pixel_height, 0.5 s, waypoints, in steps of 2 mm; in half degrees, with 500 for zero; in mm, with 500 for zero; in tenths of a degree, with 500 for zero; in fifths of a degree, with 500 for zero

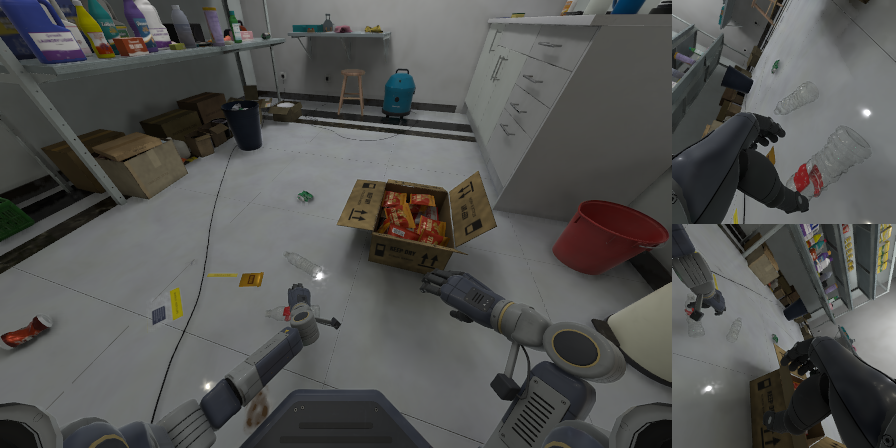R 241 481 266, 0 88 47, -71 -33 62, 66, tips 15 6 124, 21 87 125, 4 88 125, -13 88 122, -28 89 109. L -139 777 411, -35 91 20, -3 21 -98, 85, tips 15 3 125, 21 -97 125, 4 -97 125, -13 -98 121, -27 -94 107. Base. Head 0 42. Camera 892, 0 67 74, 100 0 0

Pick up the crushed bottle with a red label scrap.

R439300206500500500499t500500500i500500500l500500500 L300304049500495500501t500500500i500500501m500500500r500500500l499497498 E499499
